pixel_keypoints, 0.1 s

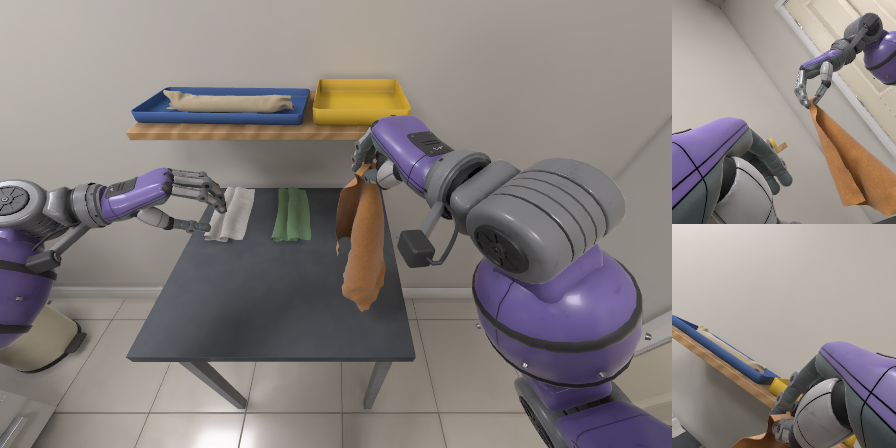R 40 -74 369, -32 13 94, -26 -96 4, 0, tips 15 46 122, 22 56 125, 4 54 124, -13 51 122. L -212 -13 437, 66 33 67, -66 67 33, 35, tips 15 -22 124, 21 -72 125, 4 -72 125, -13 -73 122. Base. Head 0 45. Camera 561, 0 -71 -70

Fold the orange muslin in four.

R585345492529425484526400490t502514494i498487495m501497498r500500500 L289442500366504502384468498t500500500i500500500m500500500r500500500 B500500500
